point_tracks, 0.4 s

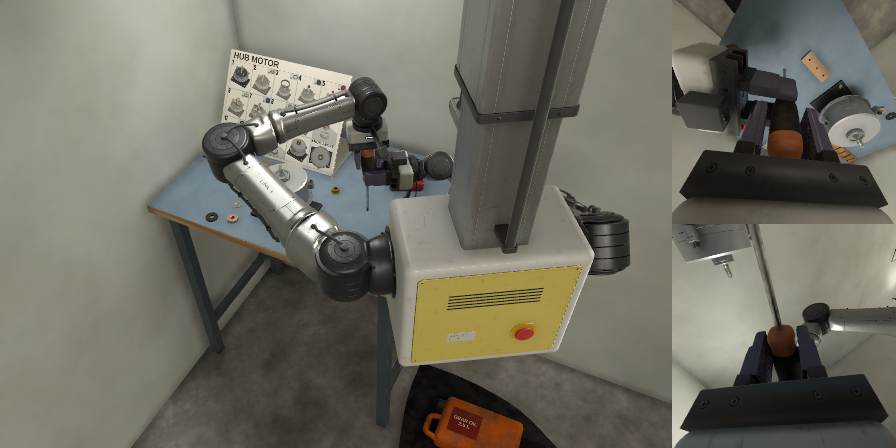R 80 -125 1441, -99 10 -4, 10 69 -72, 31. L 77 -155 1414, 4 72 69, -99 11 -5, 38. Base. Camera 1922, -4 -72 -69
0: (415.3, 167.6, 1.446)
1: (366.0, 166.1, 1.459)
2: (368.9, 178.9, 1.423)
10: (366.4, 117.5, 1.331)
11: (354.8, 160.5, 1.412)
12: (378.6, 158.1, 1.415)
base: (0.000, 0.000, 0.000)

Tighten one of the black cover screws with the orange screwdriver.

0: (415.3, 167.6, 1.446)
1: (366.1, 166.7, 1.457)
2: (368.7, 178.1, 1.425)
10: (366.4, 117.4, 1.331)
11: (356.3, 160.2, 1.413)
12: (377.1, 158.2, 1.416)
